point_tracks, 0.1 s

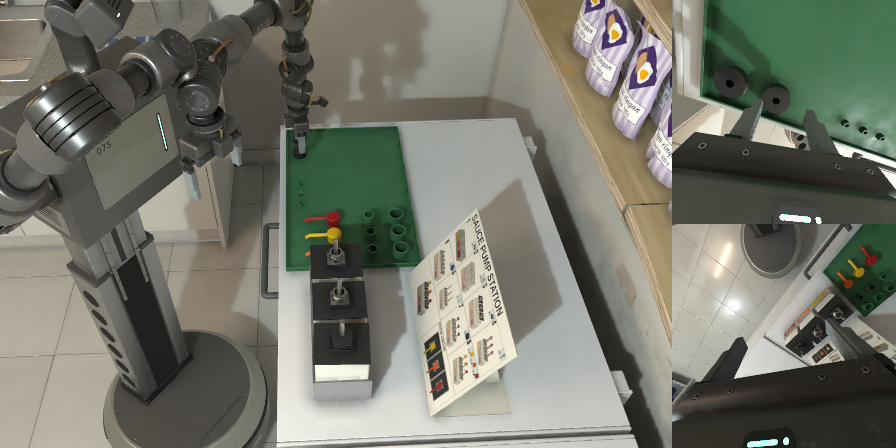R -237 -96 1295, 0 67 74, 58 -60 55, 110. L -114 -260 2090, 1 68 74, 21 72 -66, 58. Base. Camera 1434, 0 -67 -74
0: (206.6, 127.1, 1.207)
1: (192.6, 193.4, 1.259)
2: (237.0, 156.5, 1.331)
10: (297.5, 111.7, 2.002)
11: (301.4, 149.6, 2.064)
12: (297.1, 134.0, 2.116)
base: (0.000, 0.000, 0.000)

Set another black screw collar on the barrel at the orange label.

0: (206.6, 127.3, 1.207)
1: (192.5, 193.6, 1.259)
2: (236.9, 156.7, 1.331)
10: (296.7, 110.1, 2.011)
11: (301.1, 147.8, 2.075)
12: (296.0, 132.5, 2.125)
base: (0.000, 0.000, 0.001)
